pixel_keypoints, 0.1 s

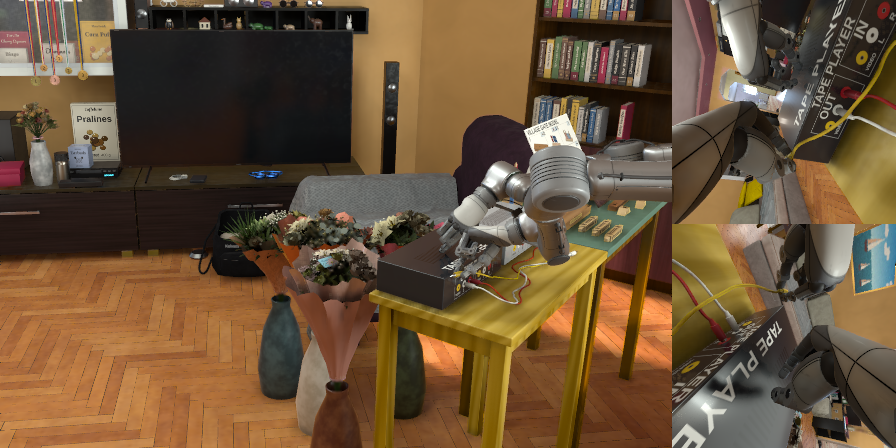R 289 59 1904, -50 67 56, -53 27 -80, 7, tips 16 34 134, 17 67 135, 7 47 81, -11 43 71. L 303 113 1751, -58 81 4, 61 47 -64, 0, tips 17 -40 135, 19 -61 137, 7 -49 68, -11 -47 60. Base. Camera 795, 1 -94 -33

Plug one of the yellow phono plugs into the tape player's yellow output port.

R635486501609531499606534502t500500500i500501500m500500499r500500500 L660514495632576499627569501t504468486i504533483m500500500r500500500 B500500500
